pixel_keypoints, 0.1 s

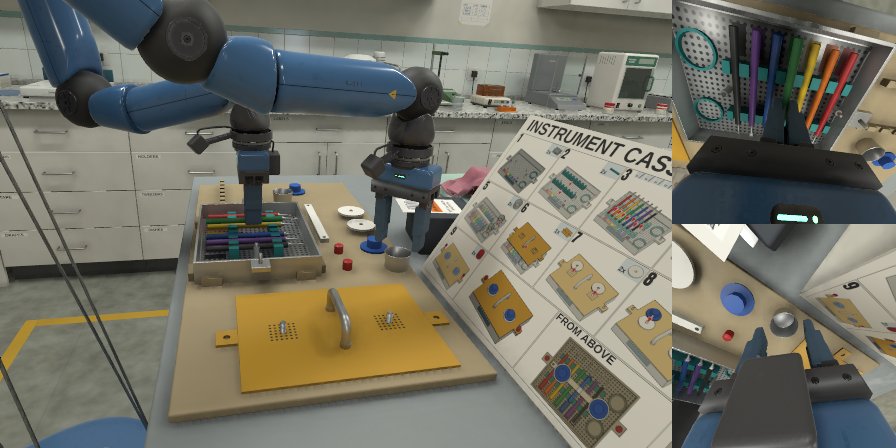R 103 21 727, -5 92 38, 85 24 -47, 54. L -147 -15 799, -5 92 38, -23 -38 90, 9. Base. Camera 355, 6 -92 -38

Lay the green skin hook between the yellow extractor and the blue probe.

L416391502416487497417493507 B500500500
